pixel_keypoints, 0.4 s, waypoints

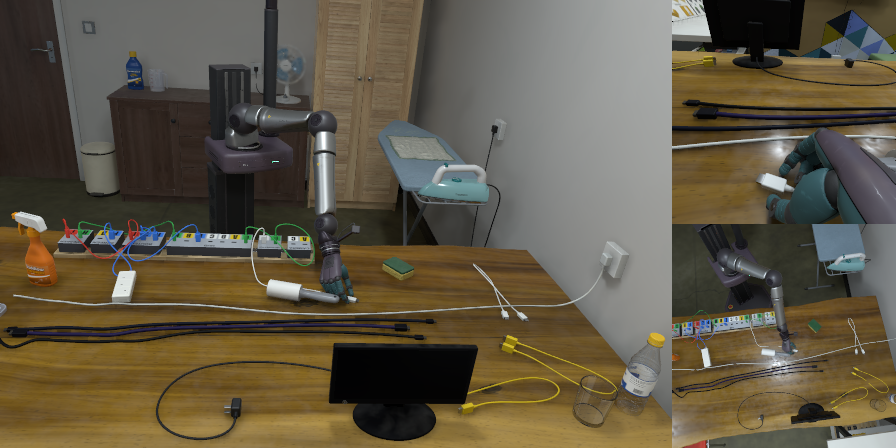R 39 223 1578, 44 86 24, -30 40 -87, 14, tips 16 27 124, 15 69 125, 6 43 74, -10 40 66, -22 39 60. Base. Camera 1647, 7 -90 -43

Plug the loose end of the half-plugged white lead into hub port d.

R494558501513603498510609504t499506500i500492500m500500500r500500500l500500500 B500500500
